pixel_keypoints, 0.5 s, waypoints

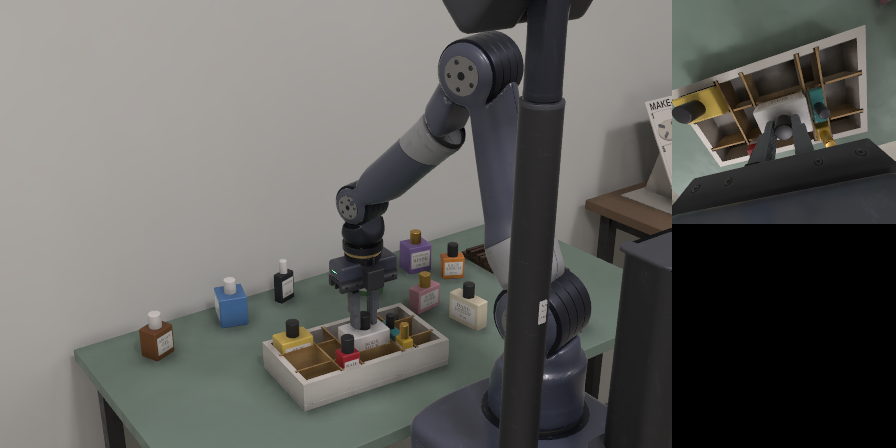R 49 167 1642, 2 92 40, 88 -21 44, 23. Base. Camera 899, -2 -92 -39

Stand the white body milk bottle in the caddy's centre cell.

R526557503522650506532646500 B500500500
